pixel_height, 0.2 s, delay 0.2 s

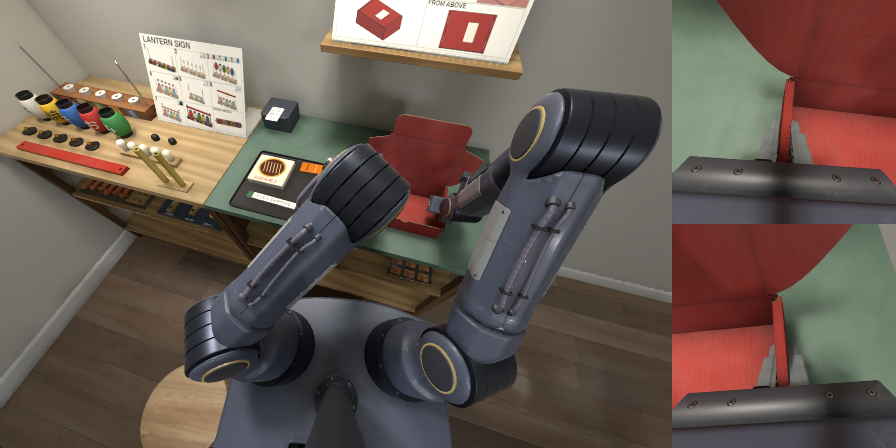R 341 650 437, 17 82 55, 95 0 -30, 9. L 132 643 504, 17 78 60, 97 -1 -26, 11. Base. Head 5 60. Camera 673, 0 87 50, 100 0 0

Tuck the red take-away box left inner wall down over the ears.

R438207020506499499498 L373193009505499500497 B500500500
